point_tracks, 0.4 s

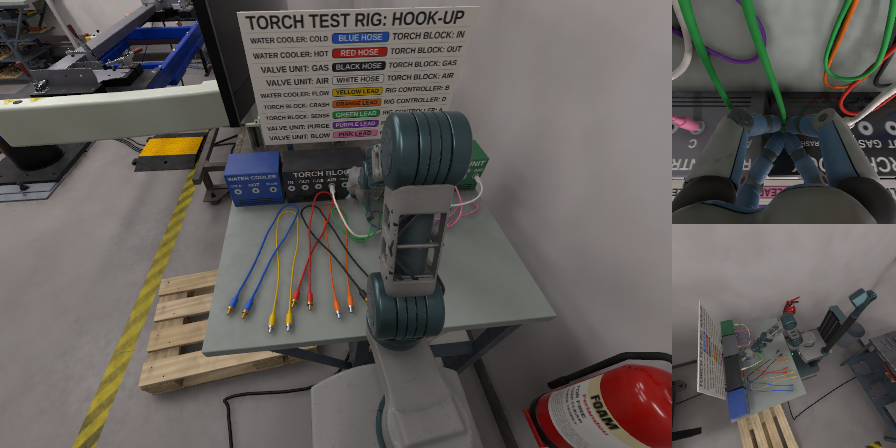R 76 -124 909, -7 -4 100, -76 -65 -9, 7, tips 0 -18 156, 16 0 155, 0 8 151, -9 0 151. Base. Head -6 49. Camera 688, 0 -66 -75
0: (365.2, 180.9, 0.790)
1: (361.7, 187.6, 0.910)
2: (355.3, 182.0, 0.908)
3: (0.000, -0.018, 0.156)
4: (0.016, 0.000, 0.155)
5: (0.000, 0.008, 0.151)
6: (-0.009, 0.000, 0.151)
base: (0.000, 0.000, 0.000)
head: (-0.100, 0.849)

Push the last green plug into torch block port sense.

0: (365.0, 179.7, 0.793)
1: (360.7, 185.6, 0.914)
2: (356.0, 181.5, 0.912)
3: (0.000, 0.011, 0.137)
4: (-0.023, 0.000, 0.124)
5: (0.000, -0.020, 0.127)
6: (0.019, 0.000, 0.128)
head: (-0.101, 0.849)
